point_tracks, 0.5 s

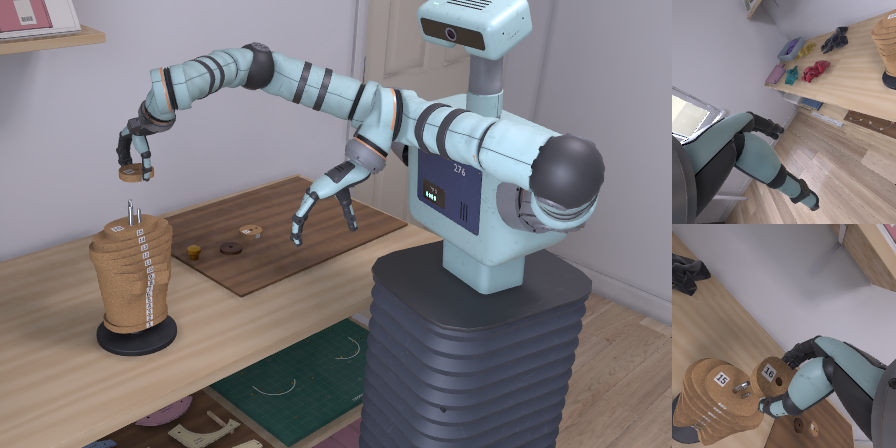R -375 -102 1458, -7 91 42, -72 -34 60, 50, tips 13 7 105, 17 70 105, 3 70 105. L -17 10 1181, -6 90 42, 86 -17 48, 81, tips 13 10 103, 18 -89 104, 3 -90 105. Base. Camera 1668, 6 -90 -42
0: (132.8, 106.7, 1.408)
1: (145.8, 174.4, 1.437)
2: (124.4, 163.3, 1.480)
3: (0.013, 0.007, 0.105)
4: (0.017, 0.070, 0.105)
5: (0.003, 0.070, 0.105)
10: (328.8, 155.4, 1.130)
11: (352.3, 224.3, 1.205)
12: (294.7, 235.6, 1.157)
13: (0.013, 0.010, 0.103)
14: (0.018, -0.089, 0.104)
15: (0.003, -0.090, 0.105)
base: (0.000, 0.000, 0.000)

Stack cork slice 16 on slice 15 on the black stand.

0: (126.9, 118.1, 1.410)
1: (137.9, 184.2, 1.444)
2: (121.0, 175.3, 1.477)
3: (0.014, 0.027, 0.102)
4: (0.018, 0.058, 0.104)
5: (0.003, 0.064, 0.104)
10: (328.6, 155.4, 1.130)
11: (352.1, 224.3, 1.205)
12: (294.6, 235.6, 1.157)
